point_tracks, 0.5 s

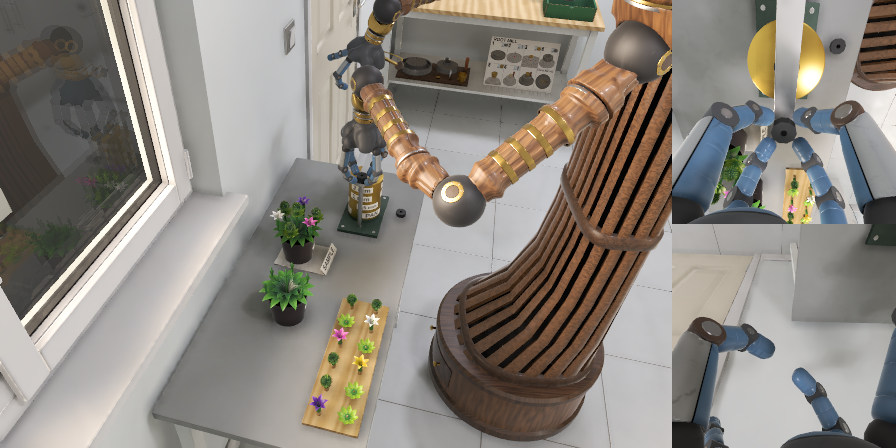R 48 -441 1758, -36 66 66, -80 16 -59, 36, tips 0 -28 163, 146 0 157, 0 28 162, -146 0 157. L 74 -139 1521, -1 75 66, 84 -35 42, 37, tips 0 28 179, 29 0 179, 0 -28 179, -29 0 179. Camera 1098, 2 -75 -66
0: (364.1, 55.9, 1.678)
1: (356.2, 87.5, 1.774)
2: (342.9, 87.7, 1.742)
3: (0.000, -0.028, 0.163)
4: (0.146, 0.000, 0.157)
5: (0.000, 0.028, 0.162)
6: (-0.146, 0.000, 0.157)
10: (363.1, 137.2, 1.442)
11: (369.4, 170.5, 1.533)
12: (352.8, 176.9, 1.509)
13: (0.000, 0.028, 0.179)
14: (0.029, 0.000, 0.179)
15: (0.000, -0.028, 0.179)
16: (-0.029, 0.000, 0.179)

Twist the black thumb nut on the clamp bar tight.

0: (364.1, 56.0, 1.679)
1: (356.2, 87.6, 1.775)
2: (342.9, 87.8, 1.742)
5: (0.000, 0.027, 0.162)
6: (-0.146, 0.000, 0.158)
10: (363.3, 137.2, 1.443)
11: (360.3, 168.9, 1.539)
12: (361.9, 178.7, 1.504)
13: (0.000, 0.023, 0.179)
14: (0.023, 0.000, 0.179)
15: (0.000, -0.022, 0.179)
16: (-0.023, 0.000, 0.179)
